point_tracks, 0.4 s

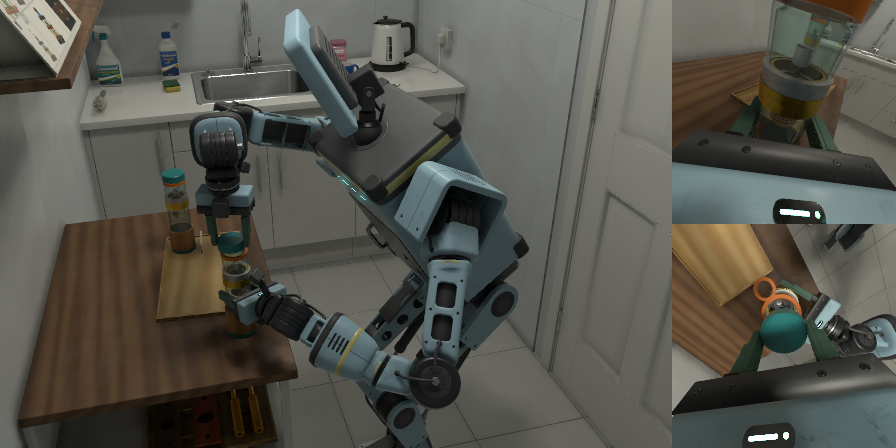R -223 33 1407, 3 86 50, 99 4 -13, 59. L -225 149 1494, -65 -21 73, 75 -32 58, 58. Base. Camera 939, -2 -88 -47
0: (223.1, 188.3, 1.347)
1: (211.6, 237.9, 1.412)
2: (247.8, 239.5, 1.402)
10: (265.8, 304.9, 1.406)
11: (249.4, 282.7, 1.516)
12: (220.5, 295.6, 1.471)
base: (0.000, 0.000, 0.000)

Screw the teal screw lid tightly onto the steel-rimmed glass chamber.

0: (223.7, 190.6, 1.356)
1: (215.6, 239.0, 1.424)
2: (246.4, 240.2, 1.415)
10: (265.8, 305.8, 1.408)
11: (247.7, 285.0, 1.516)
12: (222.8, 296.1, 1.477)
